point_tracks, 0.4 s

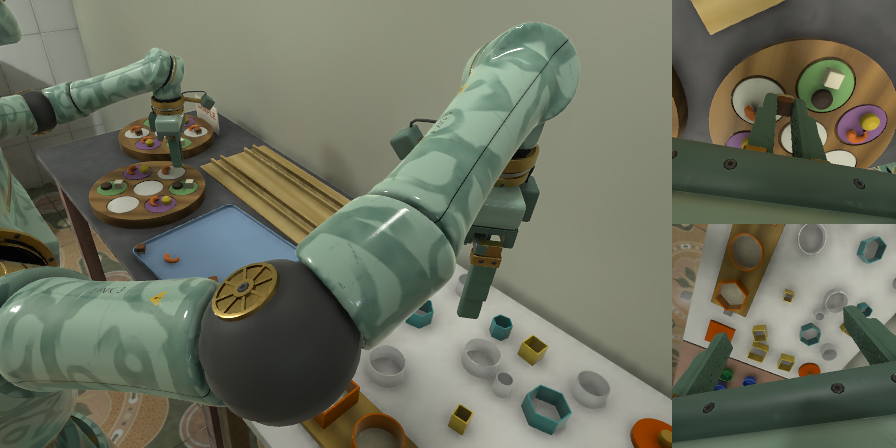R 141 47 521, -5 81 59, 13 -58 80, 110. L -373 -152 1120, -4 81 58, 14 58 -80, 15. Base. Camera 634, 5 -80 -59
0: (490.5, 170.5, 0.450)
1: (469.2, 309.0, 0.469)
2: (458.9, 230.8, 0.573)
10: (168.5, 109.7, 1.050)
11: (175.6, 161.8, 1.106)
12: (177.5, 154.7, 1.134)
base: (0.000, 0.000, 0.000)

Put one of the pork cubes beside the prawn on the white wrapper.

0: (490.6, 170.6, 0.450)
1: (469.3, 309.2, 0.469)
2: (459.0, 231.0, 0.573)
10: (166.1, 109.3, 1.071)
11: (172.8, 160.3, 1.127)
12: (175.1, 153.4, 1.155)
